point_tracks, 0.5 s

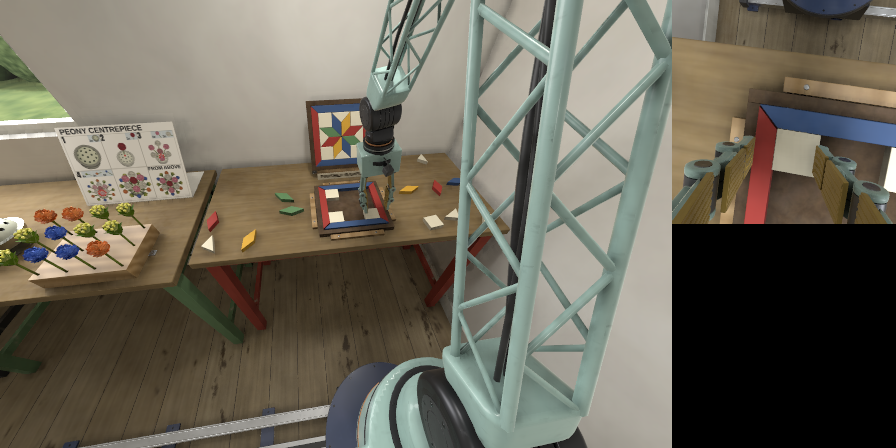R 150 -74 838, 11 65 75, -98 18 -1, 68. Base. Camera 652, 0 -67 -75
0: (376.2, 177.6, 0.747)
1: (386.7, 201.3, 0.838)
2: (363.6, 205.3, 0.837)
base: (0.000, 0.000, 0.000)

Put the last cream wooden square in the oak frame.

0: (415.7, 179.3, 0.735)
1: (419.7, 203.4, 0.829)
2: (397.3, 207.8, 0.820)
